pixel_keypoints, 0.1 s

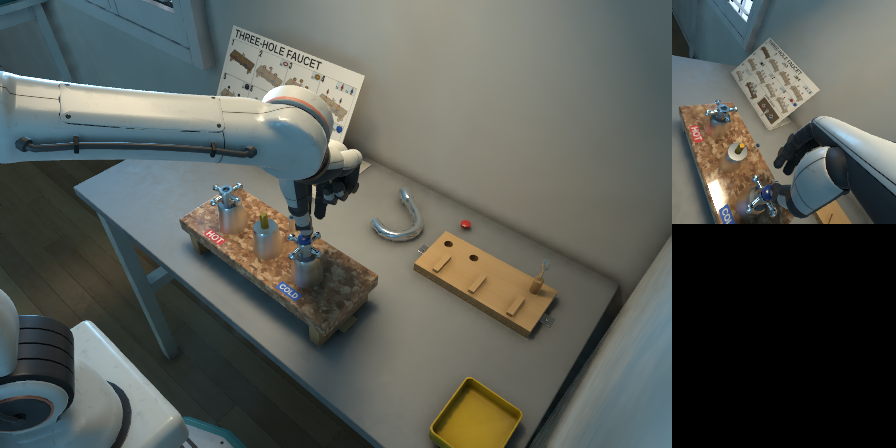R -44 -12 824, 0 71 70, 20 -69 70, 24, tips 21 44 177, 34 88 178, 9 89 178, -14 57 94, -30 55 84. Base. Camera 777, -1 -71 -70

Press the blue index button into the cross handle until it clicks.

R470409508470505509475482505t500501500i500500500m500500500r500500499l500500500 B500500500
